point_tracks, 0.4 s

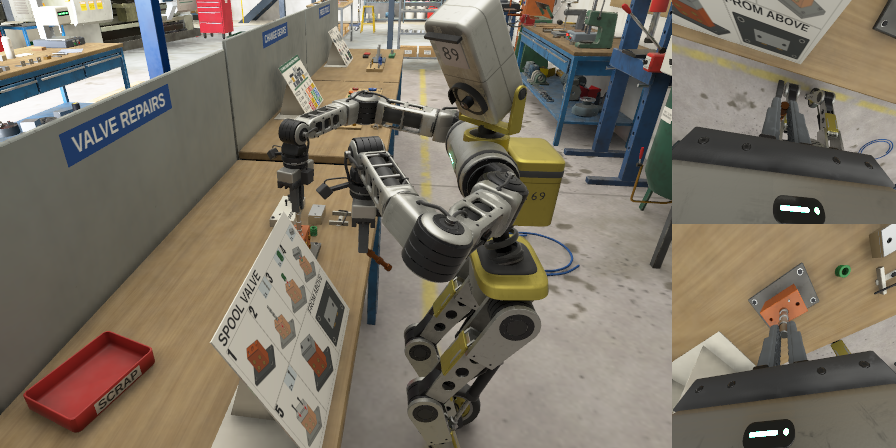R -104 -48 1276, 1 87 48, 45 -43 78, 11. L 59 45 1007, 0 87 48, 10 -48 87, 11. Base. Camera 742, -1 -88 -48
0: (294.5, 164.2, 1.217)
1: (293.7, 207.7, 1.264)
2: (299.6, 203.1, 1.288)
10: (364.2, 193.3, 0.948)
11: (362.7, 240.1, 1.020)
12: (362.1, 247.5, 0.993)
base: (0.000, 0.000, 0.000)

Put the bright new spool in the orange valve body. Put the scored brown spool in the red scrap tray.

0: (295.8, 182.4, 1.242)
1: (295.9, 223.5, 1.292)
2: (299.7, 220.4, 1.308)
10: (364.2, 193.1, 0.948)
11: (362.7, 241.2, 1.015)
12: (362.3, 246.1, 0.998)
